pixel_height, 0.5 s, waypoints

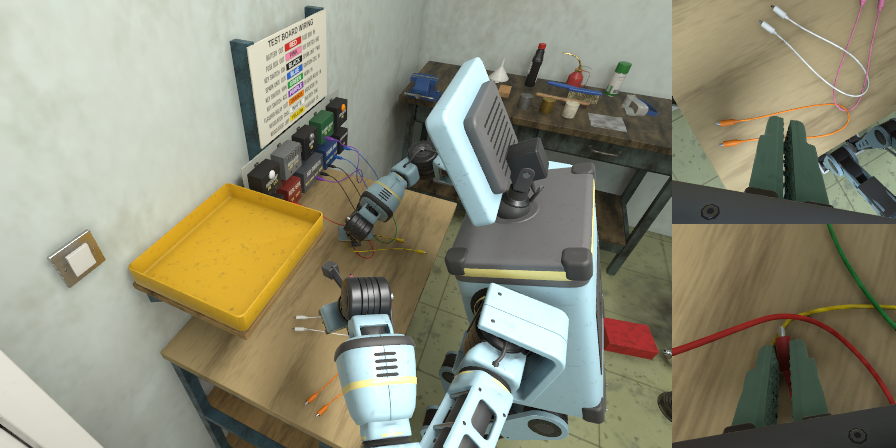R 65 960 1009, -4 79 61, 100 0 6, 11. L 15 705 486, -17 90 41, 92 0 39, 4. Base. Camera 981, 0 66 75, 100 -1 0

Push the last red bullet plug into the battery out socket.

R354237021500500500489 L340320276500500500503 B500500500
